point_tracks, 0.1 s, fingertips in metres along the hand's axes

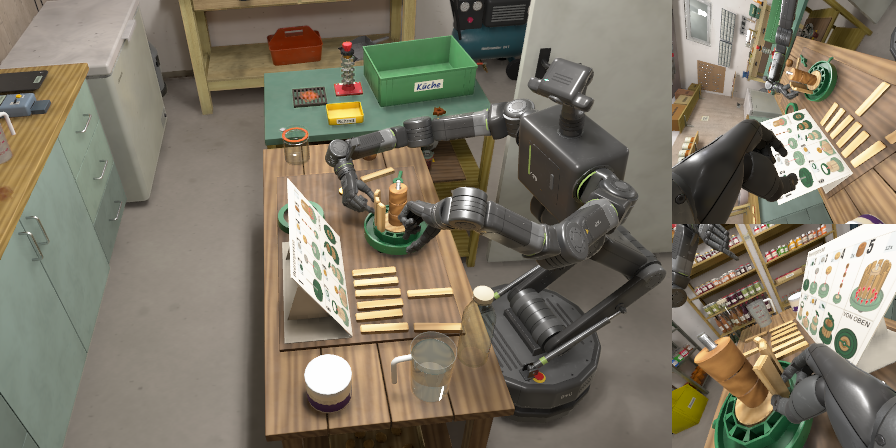R 121 -52 1844, 79 61 4, -42 60 -68, 10, tips 16 29 124, 15 63 126, 7 45 65, -10 42 58, -22 41 53. L 167 40 1365, -50 68 54, 8 65 -75, 16, tips 15 -25 124, 15 -69 125, 7 -43 74, -10 -40 66, -22 -39 60. Base. Camera 1286, -4 -75 -66
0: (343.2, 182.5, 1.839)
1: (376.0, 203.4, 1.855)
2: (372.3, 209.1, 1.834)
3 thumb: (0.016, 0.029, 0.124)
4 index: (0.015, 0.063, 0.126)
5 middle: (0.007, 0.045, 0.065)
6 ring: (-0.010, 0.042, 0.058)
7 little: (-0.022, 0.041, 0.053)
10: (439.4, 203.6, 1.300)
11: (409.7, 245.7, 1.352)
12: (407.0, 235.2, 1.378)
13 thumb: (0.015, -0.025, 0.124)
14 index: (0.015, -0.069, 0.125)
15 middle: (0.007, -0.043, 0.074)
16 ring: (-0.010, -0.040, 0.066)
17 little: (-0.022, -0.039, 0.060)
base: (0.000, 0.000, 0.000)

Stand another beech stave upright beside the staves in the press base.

0: (343.2, 182.6, 1.839)
1: (375.4, 204.5, 1.851)
2: (372.9, 208.3, 1.838)
3 thumb: (0.016, 0.033, 0.123)
4 index: (0.016, 0.059, 0.125)
6 ring: (-0.010, 0.043, 0.058)
7 little: (-0.021, 0.041, 0.053)
10: (439.3, 203.8, 1.300)
11: (409.6, 245.9, 1.352)
12: (406.9, 235.3, 1.378)
14 index: (0.015, -0.068, 0.125)
16 ring: (-0.010, -0.041, 0.066)
17 little: (-0.021, -0.039, 0.060)
